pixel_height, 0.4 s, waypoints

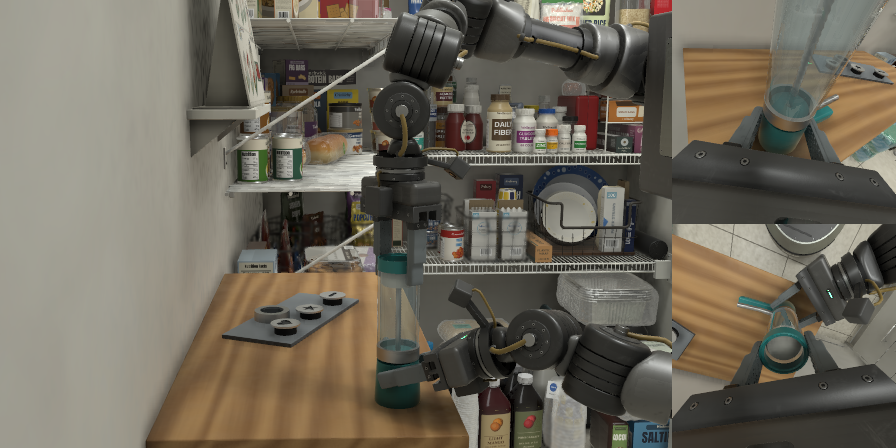R 81 237 1017, 0 100 0, 56 0 -83, 55. L 85 373 1015, -78 37 50, 54 0 84, 58. Camera 415, 0 17 99, 100 0 0

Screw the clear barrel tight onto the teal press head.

R397270178500538500490 L399370042500500500490
